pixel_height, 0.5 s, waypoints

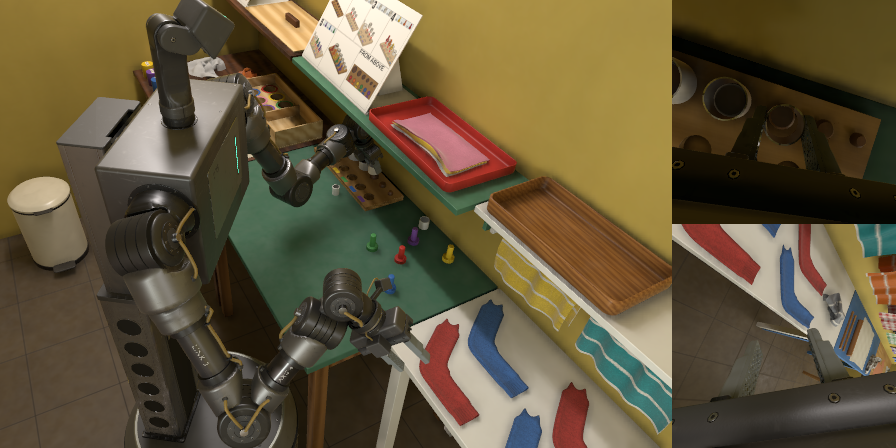R 188 885 624, 68 72 -14, 70 -69 -15, 50. L 185 1089 1562, 35 91 23, 55 0 -84, 38. Base. Camera 1155, 3 66 75, 100 -5 0

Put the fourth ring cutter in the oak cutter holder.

R410359270 L374169050500502500497 B500500499
